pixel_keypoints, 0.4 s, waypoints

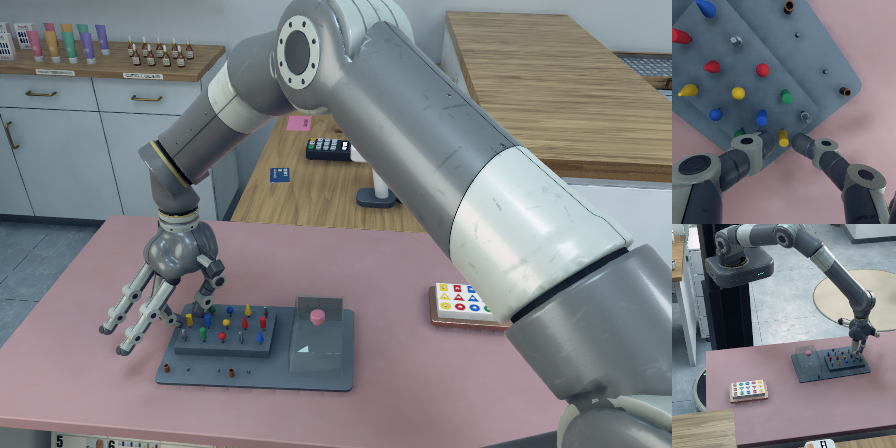R -253 150 931, -7 86 50, -73 30 -62, 15, tips 0 -20 176, 30 125 157, 0 18 178, -30 125 157. Base. Camera 697, 1 -84 -55

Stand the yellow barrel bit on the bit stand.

R347543502360626500345636504t500505500i500500500m500496500r500500500
